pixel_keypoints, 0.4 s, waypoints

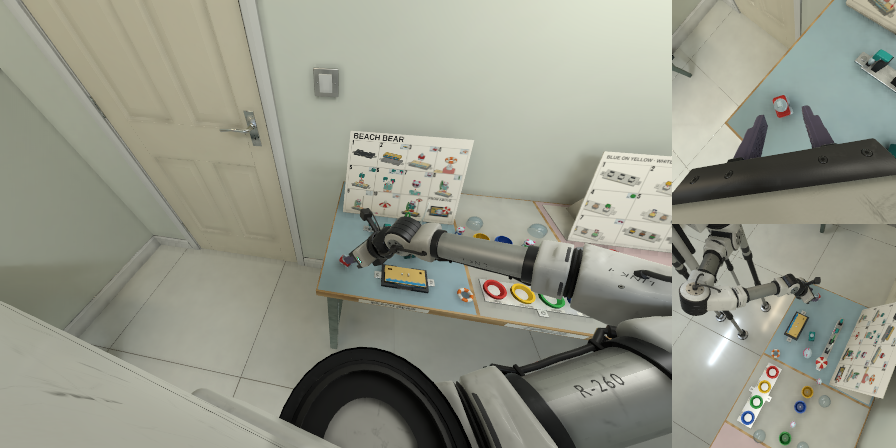R 56 89 662, -38 29 88, 73 -49 48, 49. Base. Head 19 47. Camera 1424, 0 -68 -73

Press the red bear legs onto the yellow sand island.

R538534525509557519522538515 B500500500
